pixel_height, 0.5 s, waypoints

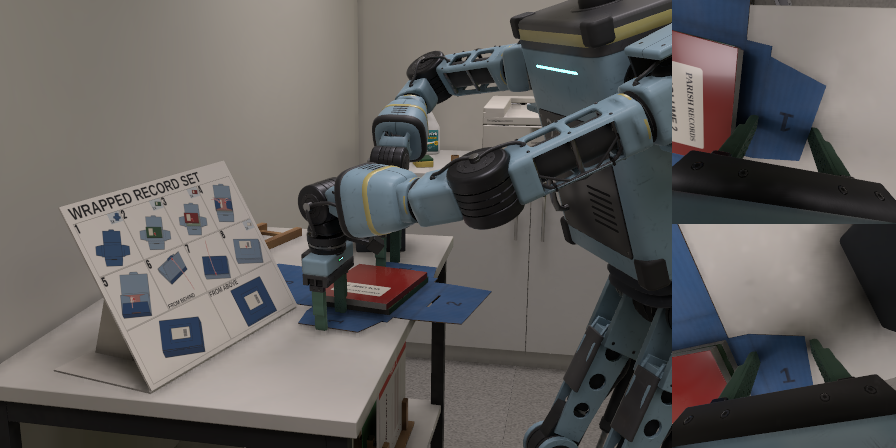R 101 550 1867, -2 100 -3, 42 4 91, 70. L -17 548 1535, 3 100 7, -42 8 -90, 70. Base. Camera 564, 0 24 97, 100 1 0

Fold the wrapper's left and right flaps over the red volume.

R385263010502500499499 L331313015 B500500500
